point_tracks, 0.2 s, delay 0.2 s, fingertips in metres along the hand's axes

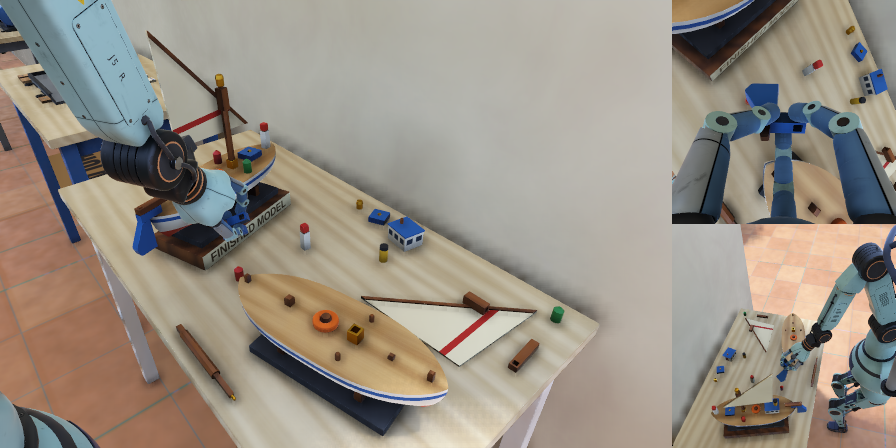R -176 -14 796, 21 27 94, 96 11 -25, 15, tips 0 -13 146, 11 7 146, -18 9 149. Base. Camera 614, -1 -82 -57
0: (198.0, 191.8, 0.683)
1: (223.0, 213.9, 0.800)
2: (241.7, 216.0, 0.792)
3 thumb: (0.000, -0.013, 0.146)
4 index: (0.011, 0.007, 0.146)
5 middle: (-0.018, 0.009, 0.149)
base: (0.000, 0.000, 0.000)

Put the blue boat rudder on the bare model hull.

0: (205.7, 186.4, 0.667)
1: (233.4, 220.6, 0.776)
2: (242.1, 226.1, 0.767)
3 thumb: (0.000, -0.010, 0.145)
4 index: (0.007, 0.007, 0.145)
5 middle: (-0.010, 0.004, 0.145)
